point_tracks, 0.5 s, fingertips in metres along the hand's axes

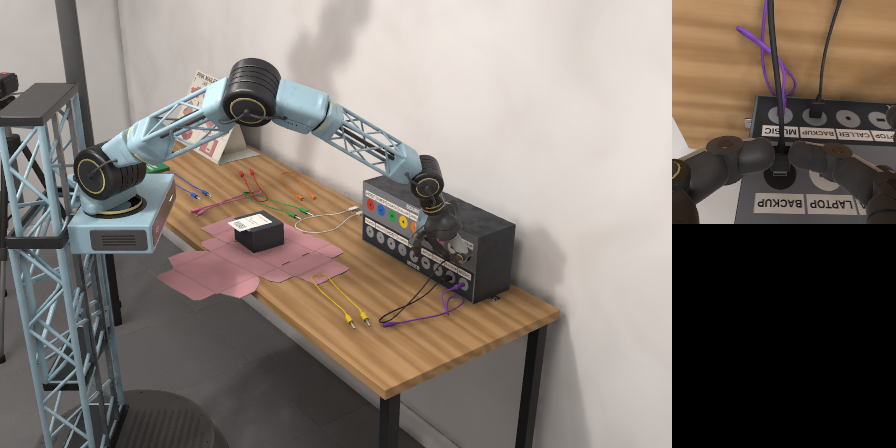R 296 87 2111, 30 72 63, -62 -36 70, 10, tips 0 -20 158, 30 94 177, 0 14 161, -30 95 176. Base. Camera 1112, 0 -91 -42
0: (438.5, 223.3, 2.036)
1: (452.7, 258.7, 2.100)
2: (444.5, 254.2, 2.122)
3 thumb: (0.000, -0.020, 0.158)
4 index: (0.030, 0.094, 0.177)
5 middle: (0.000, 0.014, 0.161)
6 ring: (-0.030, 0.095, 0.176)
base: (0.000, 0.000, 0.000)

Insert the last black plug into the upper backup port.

0: (439.2, 222.5, 2.037)
1: (452.1, 257.3, 2.105)
2: (446.6, 254.4, 2.119)
3 thumb: (0.000, -0.010, 0.153)
4 index: (0.030, 0.095, 0.176)
5 middle: (0.000, -0.001, 0.152)
6 ring: (-0.030, 0.096, 0.176)
